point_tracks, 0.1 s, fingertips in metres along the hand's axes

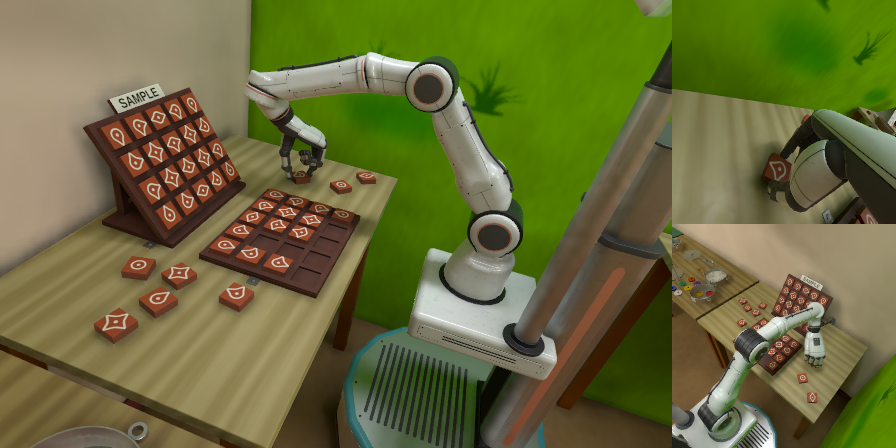R -105 -155 1262, -12 83 55, 86 -18 47, 26, tips 21 32 177, 21 98 178, 9 61 103, -14 57 91, -30 56 83. Base. Camera 602, 14 -83 -55
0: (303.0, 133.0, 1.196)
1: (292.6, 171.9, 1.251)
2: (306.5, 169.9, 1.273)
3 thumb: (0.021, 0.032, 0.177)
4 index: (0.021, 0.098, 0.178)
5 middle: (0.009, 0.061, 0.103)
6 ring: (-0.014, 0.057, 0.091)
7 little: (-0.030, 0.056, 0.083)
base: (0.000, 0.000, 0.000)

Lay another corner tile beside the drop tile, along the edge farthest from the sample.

0: (303.1, 130.5, 1.192)
1: (295.2, 169.3, 1.252)
2: (304.4, 167.9, 1.266)
3 thumb: (0.022, 0.047, 0.175)
4 index: (0.023, 0.085, 0.176)
5 middle: (0.009, 0.061, 0.098)
6 ring: (-0.014, 0.057, 0.088)
7 little: (-0.029, 0.057, 0.079)
